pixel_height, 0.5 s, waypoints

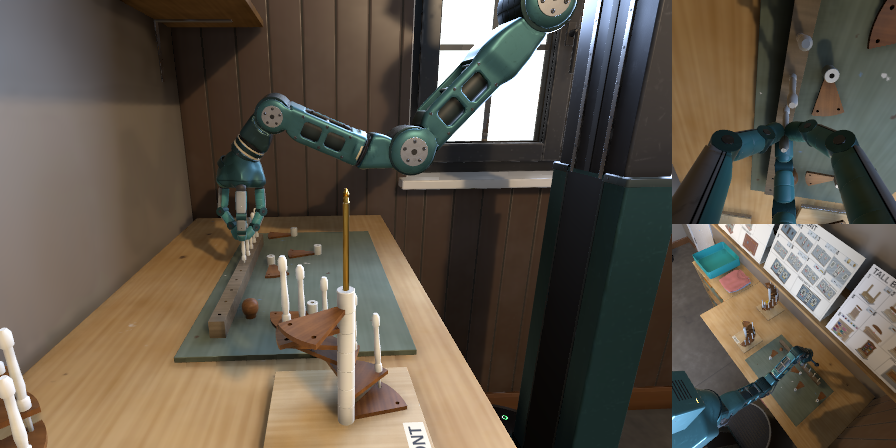R -189 236 739, -4 99 -12, 95 0 -31, 1, tips 0 -9 152, 9 5 152, -7 4 152. Base. Camera 337, 0 28 96, 100 1 0

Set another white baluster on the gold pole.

R237215141500500500499t500508496i490493494m510495494 B500500500
